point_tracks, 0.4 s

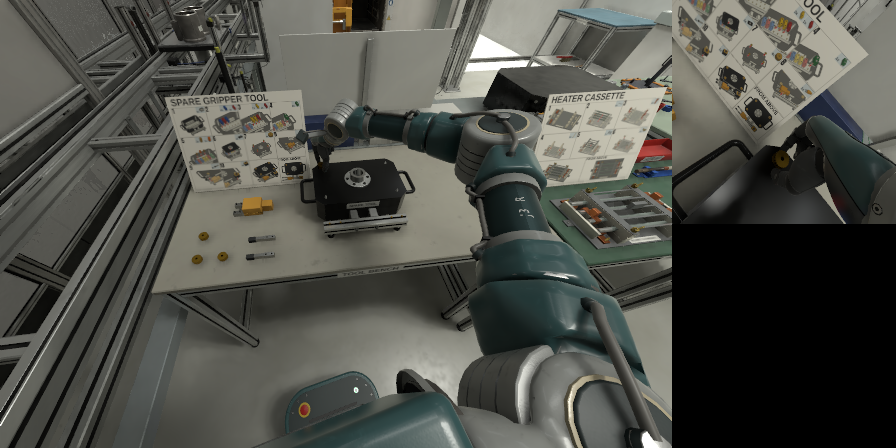R -48 -197 741, -1 61 79, -47 -70 54, 15, tips 15 26 125, 15 67 126, 6 45 69, -10 41 62, -21 40 55. Base. Head -17 52. Camera 1422, 0 -61 -79
0: (319.1, 129.4, 0.646)
1: (323.0, 166.6, 0.731)
2: (318.3, 160.6, 0.750)
3: (0.015, 0.026, 0.125)
4: (0.015, 0.067, 0.126)
5: (0.006, 0.045, 0.069)
6: (-0.010, 0.041, 0.062)
7: (-0.021, 0.040, 0.055)
base: (0.000, 0.000, 0.000)
head: (-0.295, 0.908)

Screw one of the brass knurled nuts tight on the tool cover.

0: (319.1, 129.3, 0.646)
1: (322.4, 165.8, 0.734)
2: (318.9, 161.2, 0.748)
3: (-0.002, 0.032, 0.124)
4: (0.032, 0.061, 0.126)
5: (0.006, 0.044, 0.068)
7: (-0.022, 0.040, 0.054)
